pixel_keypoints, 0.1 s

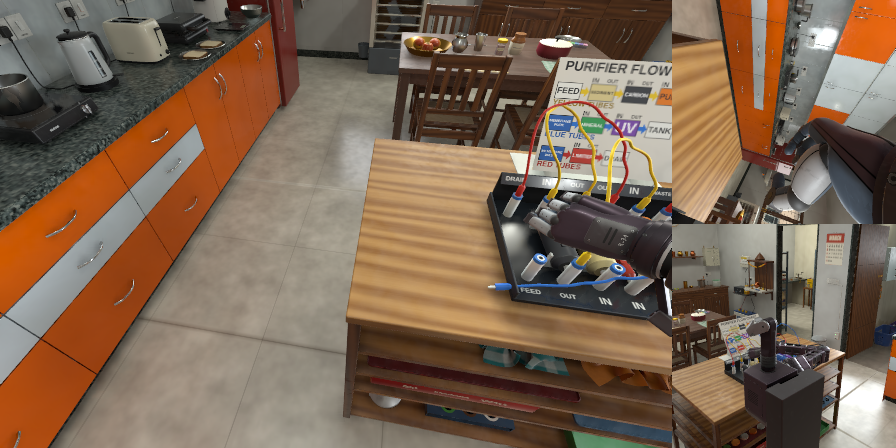R 320 -6 458, 18 -27 95, -96 -26 11, 16, tips 14 19 91, 14 59 91, 5 36 62, -9 34 56, -18 33 50. Base. Head 10 46. Camera 608, 0 -70 -72

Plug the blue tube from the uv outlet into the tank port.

R760518533726497525705486528t500501500i500500500m500500499l500500500 B500500500
